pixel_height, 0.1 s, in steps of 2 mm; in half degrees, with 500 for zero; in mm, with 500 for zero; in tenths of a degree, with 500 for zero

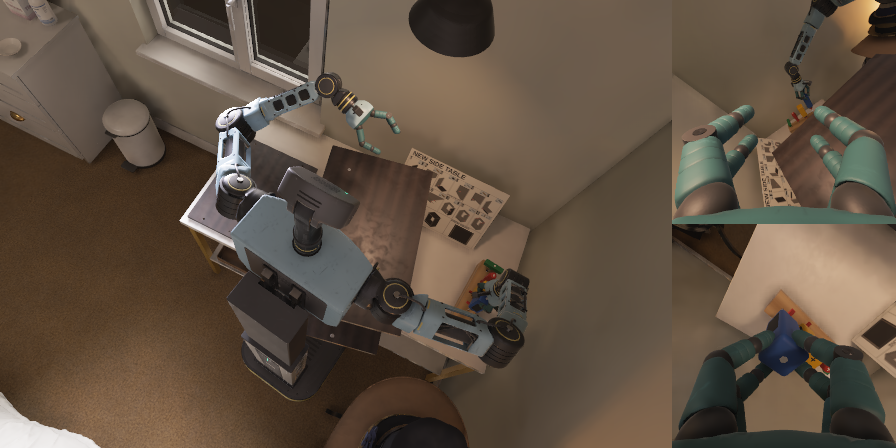R 633 1432 368, 2 100 2, -17 -2 98, 15, tips 19 -16 129, 19 15 130, -19 18 130, -19 -19 130. L 226 1030 720, 76 32 -57, -64 50 -58, 62, tips 18 39 131, 19 -39 131, -19 -38 131, -19 39 131. Base. Camera 2448, 7 91 40, 100 -8 0

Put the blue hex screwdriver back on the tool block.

R484298507500500500485t498532481i502451454m502450452r503550454 L385139709500500500501t500500500i500500500m500499500r500501500 B500500500
